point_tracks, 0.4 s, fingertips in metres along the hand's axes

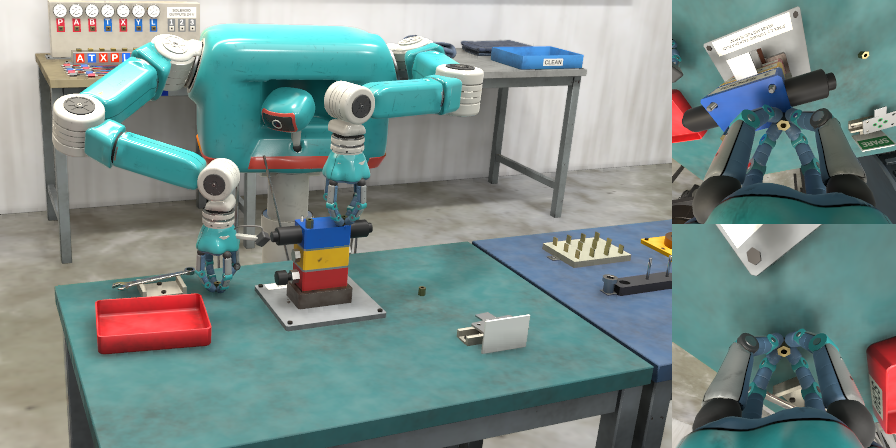R -229 118 1699, -6 94 34, -82 15 -55, 7, tips 0 -10 123, 11 0 123, 0 10 123, -11 0 123. L 15 -11 1607, -4 94 33, 63 -23 74, 9, tips 0 11 123, 12 0 123, 0 -11 123, -9 0 123. Base. Camera 707, 5 -94 -34
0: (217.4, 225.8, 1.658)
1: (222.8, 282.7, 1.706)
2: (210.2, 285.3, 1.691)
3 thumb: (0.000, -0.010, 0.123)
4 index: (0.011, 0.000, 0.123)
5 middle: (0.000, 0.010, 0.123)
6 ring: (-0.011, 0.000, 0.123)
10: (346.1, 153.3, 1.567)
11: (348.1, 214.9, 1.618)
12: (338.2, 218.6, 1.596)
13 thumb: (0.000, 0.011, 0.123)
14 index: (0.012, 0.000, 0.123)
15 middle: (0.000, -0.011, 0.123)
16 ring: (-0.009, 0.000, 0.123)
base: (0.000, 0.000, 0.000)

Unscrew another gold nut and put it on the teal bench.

0: (217.2, 226.5, 1.658)
1: (221.0, 283.7, 1.705)
2: (211.8, 285.6, 1.694)
3 thumb: (0.000, -0.011, 0.123)
4 index: (0.012, 0.000, 0.123)
5 middle: (0.000, 0.011, 0.123)
6 ring: (-0.012, 0.000, 0.123)
10: (346.4, 153.0, 1.567)
11: (344.4, 214.8, 1.616)
12: (341.7, 218.1, 1.598)
13 thumb: (0.000, -0.020, 0.096)
14 index: (-0.030, 0.000, 0.079)
15 middle: (0.000, 0.030, 0.079)
16 ring: (0.030, 0.000, 0.080)
